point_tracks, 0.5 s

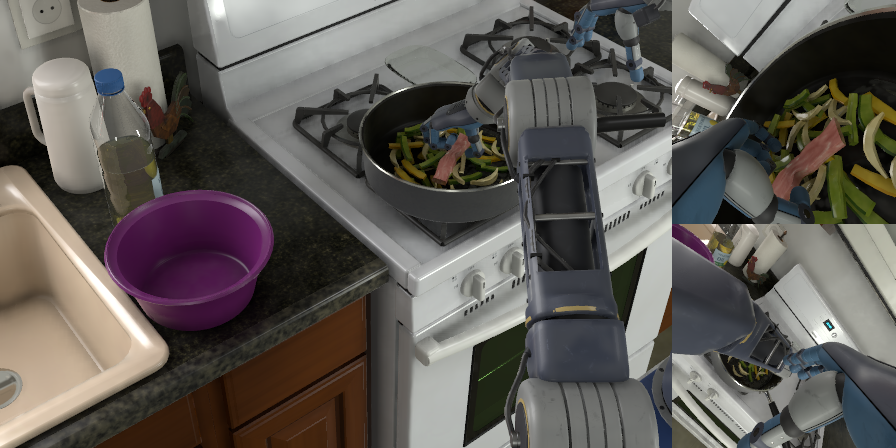R 336 -208 1182, 3 75 66, -59 -52 62, 81, tips 13 -10 103, 18 89 104, 3 90 105, -11 90 102. L 187 -116 1538, 3 75 66, 90 27 -34, 30, tips 13 -10 91, 13 -69 91, 6 -36 62, -9 -34 55. Camera 1932, -3 -75 -66
0: (620.3, -33.1, 1.103)
1: (635.8, 73.1, 1.151)
2: (573.9, 40.2, 1.213)
3: (0.013, -0.010, 0.103)
4: (0.018, 0.089, 0.104)
5: (0.003, 0.090, 0.105)
6: (-0.011, 0.090, 0.102)
10: (454.3, 89.4, 1.459)
11: (464.8, 155.3, 1.530)
12: (435.8, 147.8, 1.547)
13: (0.013, -0.010, 0.091)
14: (0.013, -0.069, 0.091)
15: (0.006, -0.036, 0.062)
16: (-0.009, -0.034, 0.055)

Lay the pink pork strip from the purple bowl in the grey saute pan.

10: (455.6, 53.3, 1.415)
11: (466.3, 122.7, 1.486)
12: (436.5, 115.5, 1.503)
13: (0.013, -0.010, 0.090)
14: (0.012, -0.070, 0.091)
15: (0.005, -0.036, 0.061)
